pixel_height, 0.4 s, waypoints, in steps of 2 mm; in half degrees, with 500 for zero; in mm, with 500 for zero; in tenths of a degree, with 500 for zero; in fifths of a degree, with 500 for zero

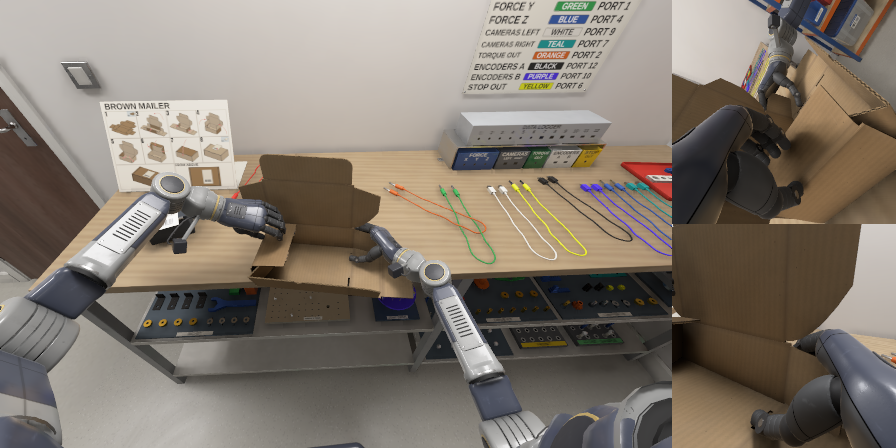R 51 563 492, -72 62 30, -11 -54 84, 55, tips 26 14 124, 21 86 125, 4 81 125, -12 79 122, -27 80 109. L -172 495 467, 29 89 34, -95 24 19, 37, tips 15 -24 124, 21 -77 125, 4 -75 125, -12 -71 122, -28 -73 109. Base. Head -5 44. Camera 1469, 0 70 72, 100 0 0

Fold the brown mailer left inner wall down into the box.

R353246451502500498500t489496500i500496500m500495500r500495500l500495501 L268236484501499503483t501493499i500508500m500502500r500499500l500499500 B500500500
